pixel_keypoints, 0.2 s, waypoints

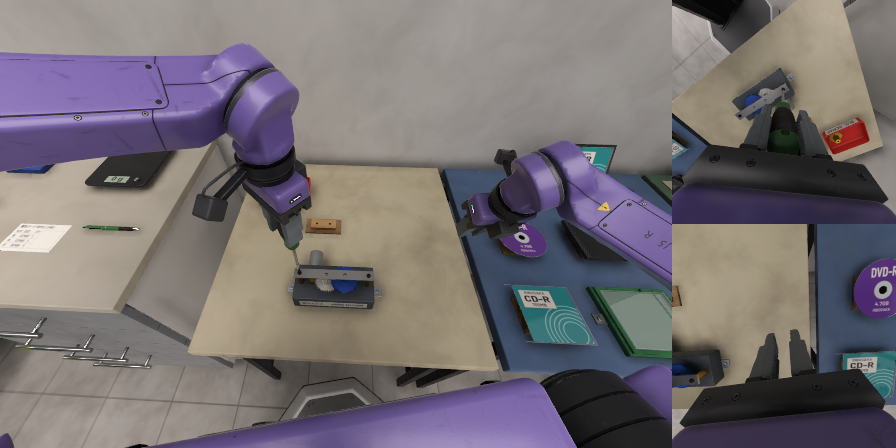R 280 10 529, -1 35 94, 100 -5 3, 20. L -83 9 411, 0 62 78, -70 -56 44, 35. Base. Head -8 52. Camera 575, 0 -62 -79

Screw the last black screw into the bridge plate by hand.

R667470500 L435427518441499508458522519
